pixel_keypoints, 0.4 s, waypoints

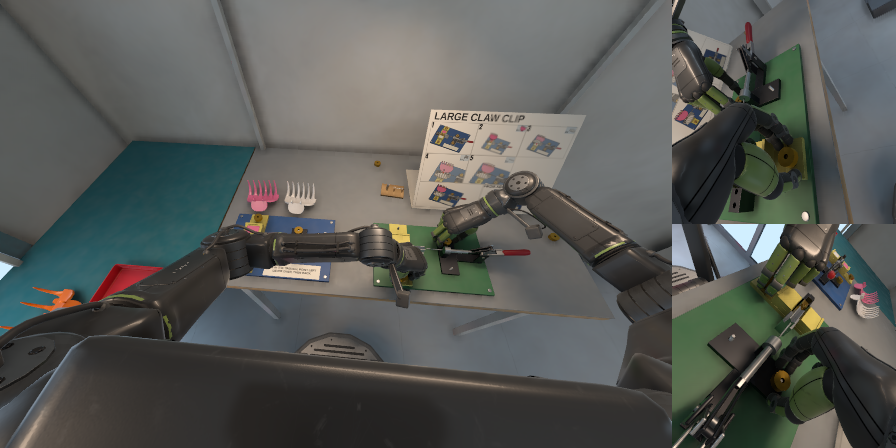R 330 50 662, 0 56 83, -99 10 -7, 32, tips 15 23 124, 24 70 125, 6 70 125, -10 40 66, -21 39 59. L 180 141 601, 0 55 83, -96 22 -15, 32, tips 15 -23 125, 24 -70 125, 6 -70 125, -10 -40 66, -21 -39 60. Base. Head 5 56. Camera 611, 0 -56 -83

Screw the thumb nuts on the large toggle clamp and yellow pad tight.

R630488500616522499604525501t500506500i500494500m500494500r500500499l500500500 L579548500559579502572574499t500493500i500507500m500507500r500500500l500500500 B500500500
